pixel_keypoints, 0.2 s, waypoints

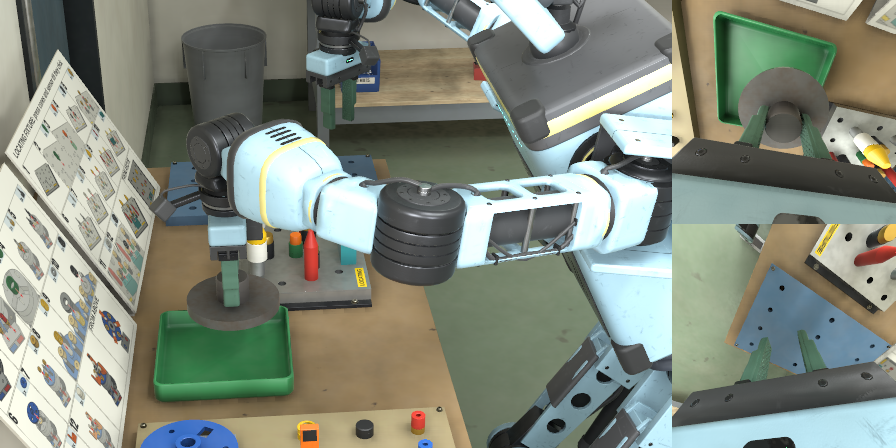R 5 -180 1891, 0 89 47, -66 35 -67, 38. L -140 85 1506, 1 88 47, -8 -47 88, 44. Base. Camera 855, 0 -89 -46

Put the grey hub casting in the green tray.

R503238500 L384503489388605487388638492 B500500500
